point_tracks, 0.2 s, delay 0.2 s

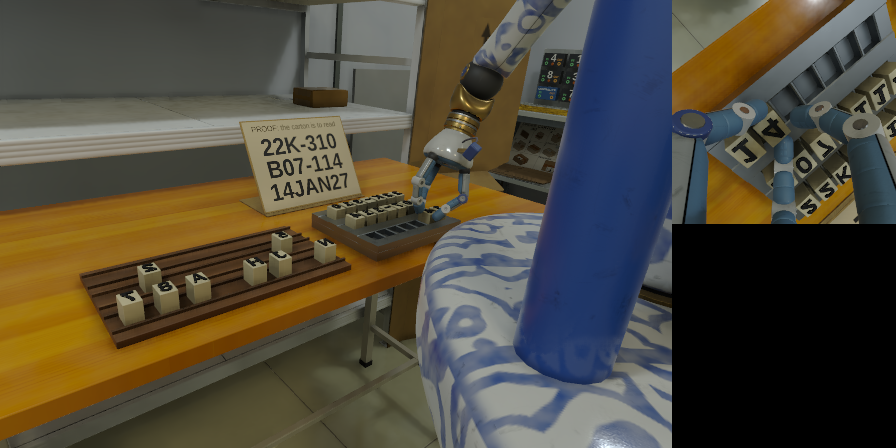R 165 -28 810, -38 92 11, -86 -39 32, 25, tips 0 -24 146, 12 7 143, -20 11 146. Base. Camera 315, 5 -93 -37
0: (450.7, 147.3, 0.797)
1: (435.6, 212.6, 0.803)
2: (413.2, 203.4, 0.817)
3: (0.000, -0.024, 0.146)
4: (0.012, 0.007, 0.143)
5: (-0.020, 0.011, 0.146)
base: (0.000, 0.000, 0.000)

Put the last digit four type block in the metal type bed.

0: (450.7, 147.2, 0.797)
1: (436.5, 213.0, 0.802)
2: (412.4, 203.0, 0.817)
3: (0.000, -0.025, 0.146)
4: (0.014, 0.008, 0.143)
5: (-0.021, 0.011, 0.146)
